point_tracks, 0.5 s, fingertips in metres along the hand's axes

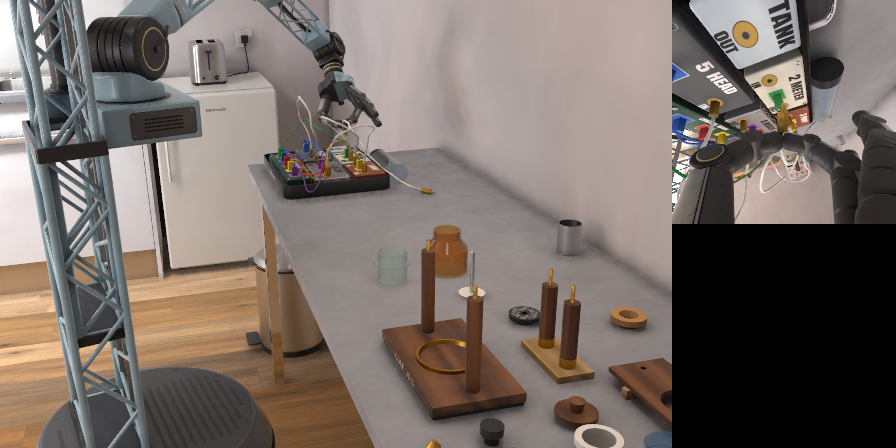R 25 -294 2207, 18 91 -37, 96 -24 -13, 0, tips 0 -13 159, 30 97 175, 0 6 162, -30 97 175. Base. Camera 599, -3 -94 -33
0: (336.3, 90.2, 2.252)
1: (340.2, 125.1, 2.209)
2: (346.6, 123.3, 2.206)
3 thumb: (0.000, -0.013, 0.159)
4 index: (0.030, 0.097, 0.175)
5 middle: (0.000, 0.006, 0.162)
6 ring: (-0.030, 0.097, 0.175)
base: (0.000, 0.000, 0.000)

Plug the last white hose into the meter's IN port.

0: (330.1, 97.3, 2.267)
1: (334.6, 131.8, 2.223)
2: (341.1, 130.0, 2.220)
3 thumb: (0.000, -0.008, 0.156)
5 middle: (0.000, -0.002, 0.157)
